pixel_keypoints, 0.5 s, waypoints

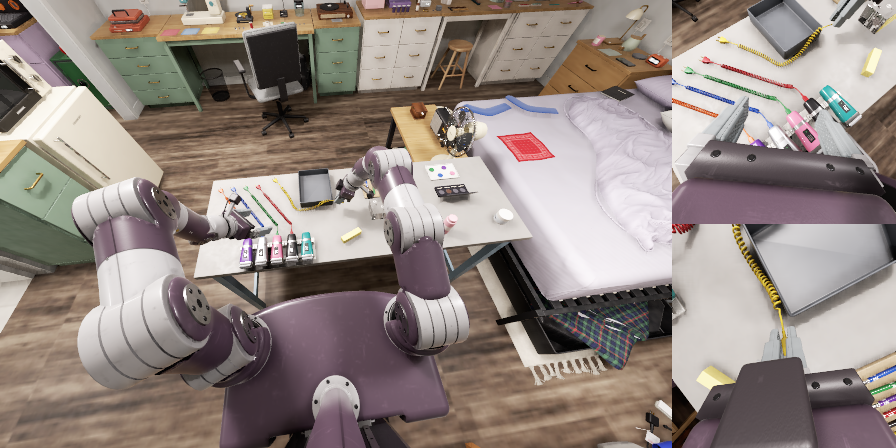R 11 -106 974, -38 38 84, 18 -86 47, 11. L -275 -9 786, 36 -11 93, 78 59 -23, 94. Camera 1641, 0 -52 -85

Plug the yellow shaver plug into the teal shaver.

R488458452481473472483470464 L394501500433509500410481500
